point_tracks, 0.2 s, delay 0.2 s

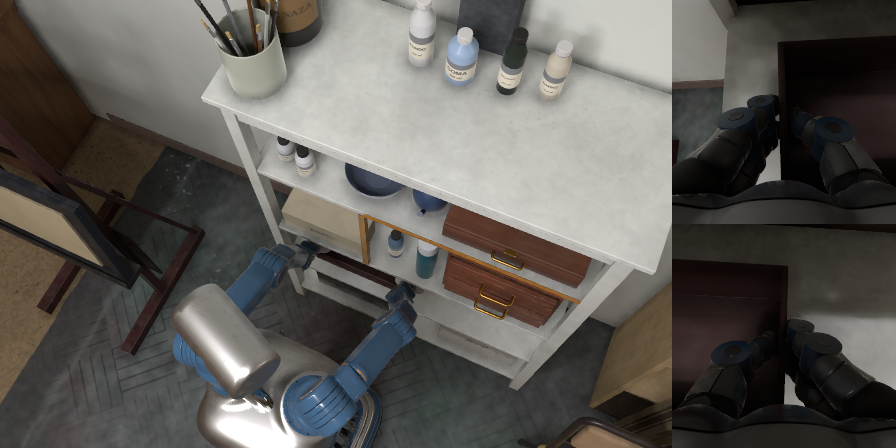R 280 177 2416, 35 -30 89, 90 38 -23, 0, tips 0 -13 116, 15 9 120, -15 9 120. L -40 43 2497, 35 -30 89, 90 37 -23, 0, tips 0 11 115, 15 -11 120, -15 -11 120. Camera 2871, -7 -39 -92
0: (406.4, 286.9, 2.309)
1: (412.8, 272.7, 2.418)
2: (418.1, 275.0, 2.413)
3: (0.000, -0.013, 0.116)
4: (0.015, 0.009, 0.120)
5: (-0.015, 0.009, 0.120)
10: (311.3, 246.0, 2.391)
11: (326.5, 236.1, 2.495)
12: (321.5, 234.0, 2.500)
13: (0.000, 0.011, 0.115)
14: (0.015, -0.011, 0.120)
15: (-0.015, -0.011, 0.120)

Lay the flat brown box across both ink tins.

0: (406.8, 287.3, 2.316)
1: (413.0, 273.0, 2.425)
2: (418.3, 275.3, 2.420)
3: (0.000, 0.008, 0.099)
4: (0.016, -0.007, 0.111)
5: (-0.015, -0.006, 0.112)
10: (311.9, 246.9, 2.398)
11: (327.2, 237.0, 2.502)
12: (322.2, 235.0, 2.506)
13: (0.000, -0.005, 0.103)
14: (0.016, 0.008, 0.107)
15: (-0.014, 0.009, 0.107)
